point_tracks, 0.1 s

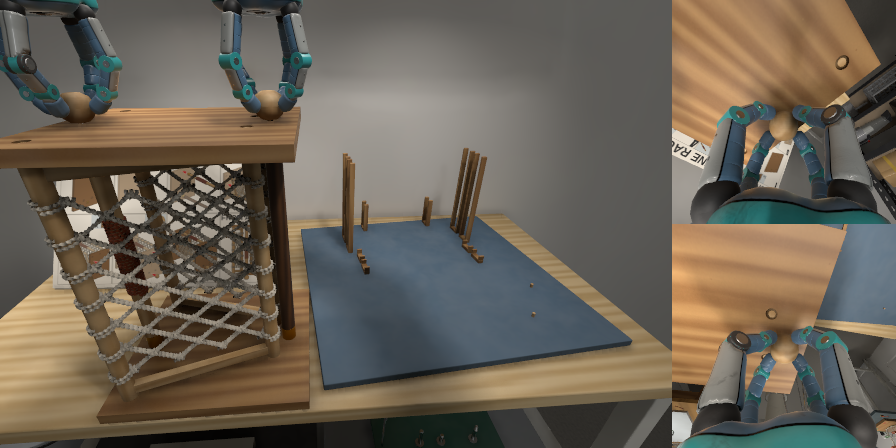R -72 -134 346, 0 89 45, 86 23 -46, 28, tips 0 -19 124, 20 0 124, 0 22 124, -22 0 124. L -265 -123 332, 0 89 45, 5 45 -89, 32, tips 0 22 123, 21 0 123, 0 -24 123, -24 0 123. Base. Head -17 27. Camera 392, 0 -89 -45
0: (253.8, -47.9, 0.293)
1: (249.8, 94.9, 0.357)
2: (284.8, 97.1, 0.335)
3: (0.000, -0.019, 0.124)
4: (0.020, 0.000, 0.124)
5: (0.000, 0.022, 0.124)
6: (-0.022, 0.000, 0.124)
10: (21.9, -49.9, 0.278)
11: (54.4, 104.0, 0.308)
12: (88.9, 97.8, 0.355)
13: (0.000, 0.022, 0.123)
14: (0.021, 0.000, 0.123)
15: (0.000, -0.024, 0.123)
16: (-0.024, 0.000, 0.123)
base: (0.000, 0.000, 0.000)
head: (-0.297, 0.471)

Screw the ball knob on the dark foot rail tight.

0: (253.8, -47.3, 0.293)
1: (254.9, 95.5, 0.354)
2: (279.0, 97.1, 0.339)
3: (0.000, -0.016, 0.121)
4: (0.014, 0.000, 0.121)
5: (0.000, 0.015, 0.121)
6: (-0.015, 0.000, 0.121)
10: (21.7, -50.5, 0.278)
11: (68.6, 103.4, 0.308)
12: (76.5, 97.1, 0.356)
13: (0.000, 0.027, 0.123)
14: (0.027, 0.000, 0.123)
15: (0.000, -0.029, 0.123)
16: (-0.028, 0.000, 0.123)
